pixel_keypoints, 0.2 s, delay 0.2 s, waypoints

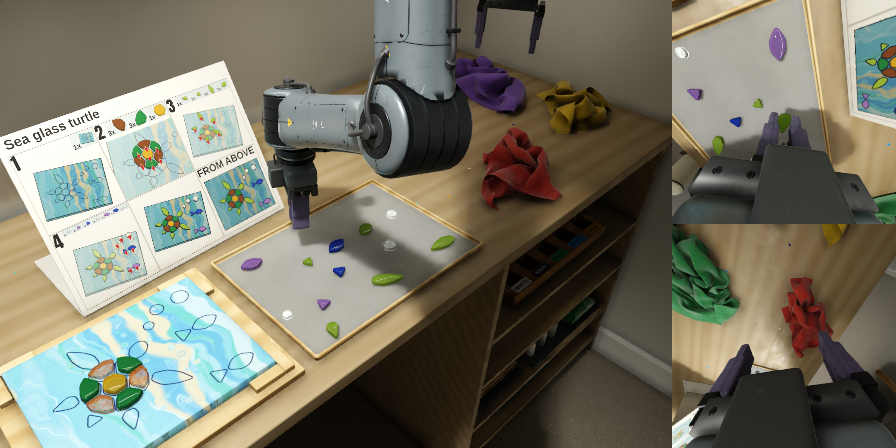R 339 -363 1221, 1 79 61, 95 18 -24, 94. L -64 -12 1064, 0 79 61, -26 -59 77, 18. Base. Camera 708, -1 -80 -61

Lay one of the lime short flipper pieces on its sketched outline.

R677141500 L410464396419548400414565405 B500500500
